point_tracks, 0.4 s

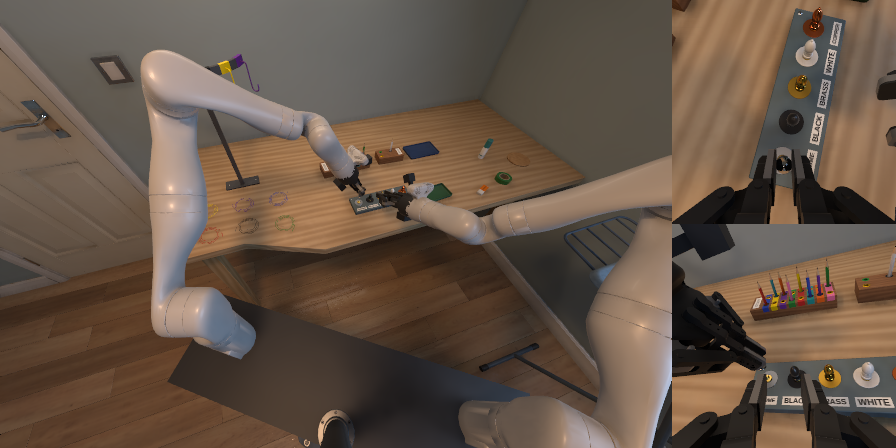R 173 -101 820, -48 -36 80, 88 -18 45, 30. L 86 -127 872, 42 35 84, 52 66 -54, 13. Camera 717, 0 -59 -81
0: (409.6, 204.4, 0.724)
1: (378.7, 195.2, 0.808)
2: (389.8, 193.4, 0.831)
10: (345.8, 171.9, 0.772)
11: (360.6, 191.6, 0.863)
12: (355.5, 186.5, 0.881)

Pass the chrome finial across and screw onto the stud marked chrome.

0: (409.6, 204.0, 0.723)
1: (378.7, 194.8, 0.807)
2: (389.8, 193.1, 0.830)
10: (344.7, 177.3, 0.782)
11: (358.4, 194.0, 0.879)
12: (355.4, 190.7, 0.889)
